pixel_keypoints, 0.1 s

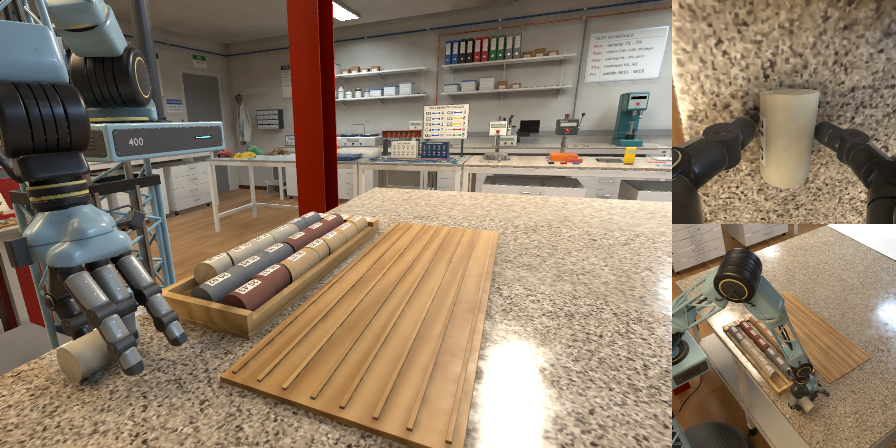R -310 149 488, 11 97 22, 90 0 -44, 50, tips 0 -36 175, 30 107 171, 0 37 178, -30 104 171. Base. Camera 301, -3 -96 -27

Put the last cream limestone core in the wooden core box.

R229538526250667503278663502t500499500i500503498m500500499r500504498 B500500500
